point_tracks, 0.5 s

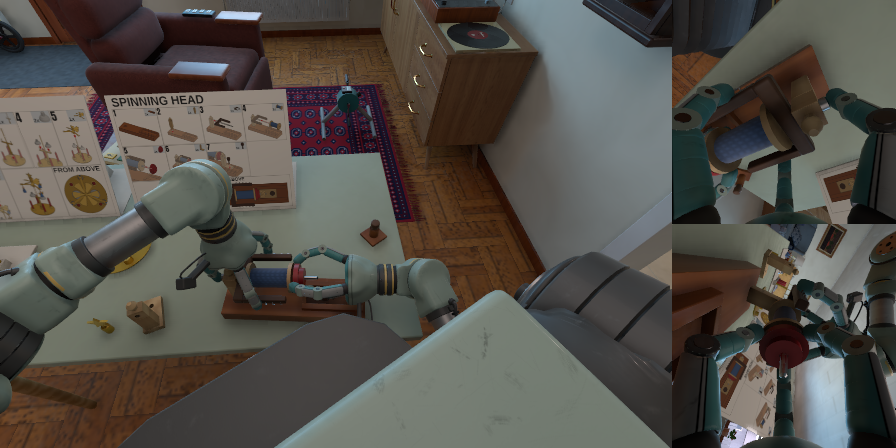R -70 107 622, -100 1 8, -7 -69 -72, 49, tips 0 -33 146, 27 15 147, -30 17 147. L -176 102 625, 6 62 78, -100 1 7, 109, tips 0 57 147, 56 -32 147, -58 -32 147. Base. Head -32 52. Camera 1429, 0 -61 -79
0: (361.0, 278.4, 0.612)
1: (301.7, 287.8, 0.647)
2: (296.5, 267.6, 0.597)
3: (0.000, -0.033, 0.146)
4: (0.027, 0.015, 0.147)
5: (-0.030, 0.017, 0.147)
10: (224.4, 239.5, 0.531)
11: (212.8, 275.4, 0.629)
12: (277.3, 275.3, 0.620)
13: (0.000, 0.057, 0.147)
14: (0.056, -0.032, 0.147)
15: (-0.058, -0.032, 0.147)
base: (0.000, 0.000, 0.000)
head: (-0.566, 0.908)

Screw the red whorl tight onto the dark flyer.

0: (361.2, 278.4, 0.611)
1: (299.2, 292.0, 0.620)
2: (299.1, 264.1, 0.621)
3: (0.000, -0.027, 0.146)
4: (0.023, 0.013, 0.145)
5: (-0.028, 0.016, 0.146)
10: (224.3, 239.3, 0.531)
11: (216.5, 275.3, 0.628)
12: (273.7, 275.1, 0.620)
13: (0.000, 0.052, 0.147)
14: (0.034, -0.026, 0.147)
15: (-0.036, -0.027, 0.147)
